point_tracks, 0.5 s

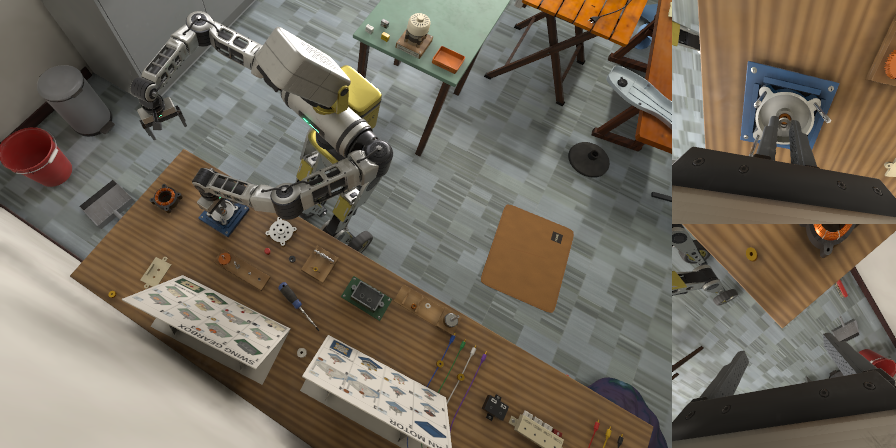R -594 -335 1444, -3 37 93, -87 45 -20, 105. L -409 -58 1449, -3 37 93, -53 78 -33, 17. Base. Camera 1394, 3 -37 -93
0: (154.6, 107.0, 1.333)
1: (184.2, 121.5, 1.457)
2: (150.7, 135.5, 1.431)
10: (211.4, 192.0, 1.337)
11: (216.8, 210.8, 1.443)
12: (223.2, 202.8, 1.455)
base: (0.000, 0.000, 0.000)

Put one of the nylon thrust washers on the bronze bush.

0: (154.6, 107.0, 1.333)
1: (184.2, 121.5, 1.457)
2: (150.7, 135.5, 1.432)
10: (212.1, 193.4, 1.346)
11: (219.0, 210.3, 1.454)
12: (222.5, 206.0, 1.461)
